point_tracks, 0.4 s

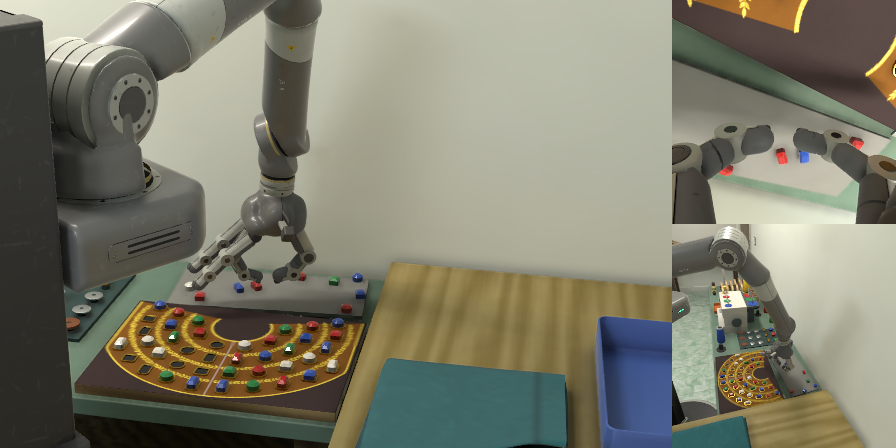R -121 98 1970, -12 89 43, -96 0 -27, 17, tips 0 -22 158, 30 125 157, 0 19 160, -30 125 157. Base. Camera 892, 2 -93 -37
0: (272.3, 217.7, 1.918)
1: (276.2, 278.6, 1.975)
2: (255.8, 279.0, 1.965)
3: (0.000, -0.022, 0.158)
4: (0.030, 0.125, 0.157)
5: (0.000, 0.019, 0.160)
6: (-0.030, 0.125, 0.157)
base: (0.000, 0.000, 0.000)

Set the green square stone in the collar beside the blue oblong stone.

0: (311.2, 207.9, 1.970)
1: (318.1, 266.9, 2.028)
2: (297.9, 264.4, 2.031)
3: (0.000, -0.021, 0.158)
